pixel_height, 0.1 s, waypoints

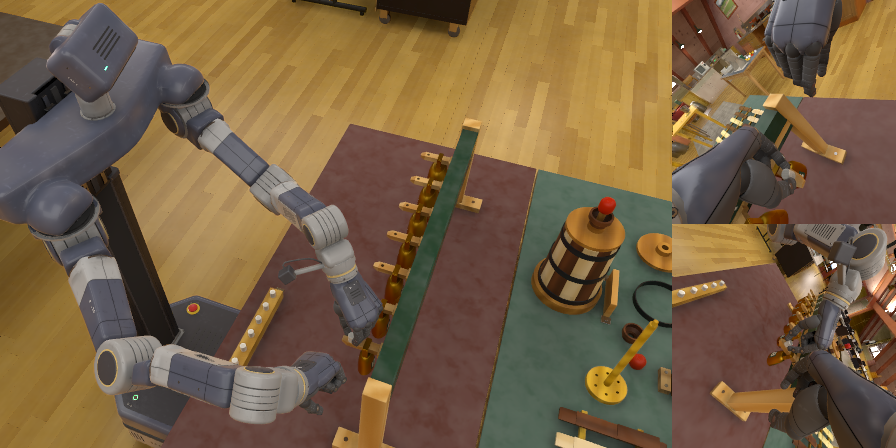R -21 951 439, 32 94 -11, 33 0 95, 18, tips 15 24 125, 15 70 125, 6 43 74, -10 40 66, -22 39 60. L 34 986 582, 0 100 0, -57 0 83, 3, tips 15 -34 124, 16 -60 126, 7 -44 64, -10 -42 57, -22 -41 52. Base. Camera 1256, 0 75 66, 100 0 0

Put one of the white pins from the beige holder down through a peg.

R322395305500500500501t501499500i500500500m500501500r500501499l500500499 L351334270501501500497t500498500i500502500m500500501r500501500l501501501 B500500500
